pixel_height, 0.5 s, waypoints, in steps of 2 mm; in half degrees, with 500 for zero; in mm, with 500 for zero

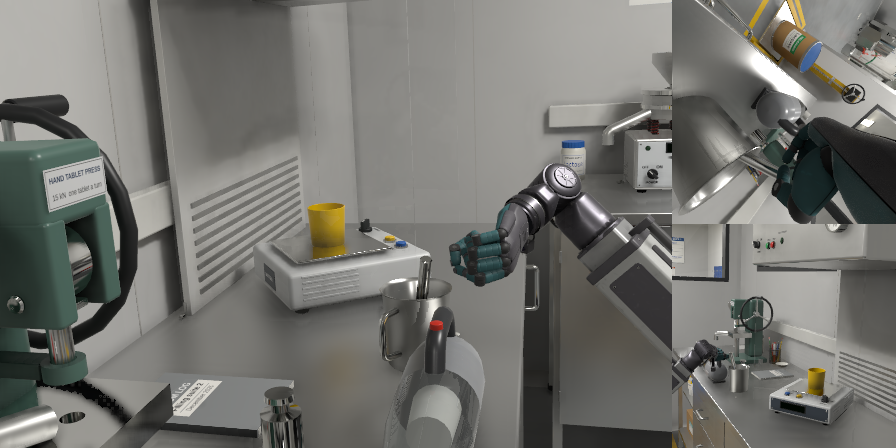R 147 301 1012, -99 15 -5, 10 33 -94, 0, tips 17 39 103, 19 57 104, 6 36 87, -8 31 78, -19 32 70. Camera 1315, -1 22 98, 100 6 0

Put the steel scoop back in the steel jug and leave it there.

R445272503506496504500t500500500i499500500m500500500r499500500l501500500
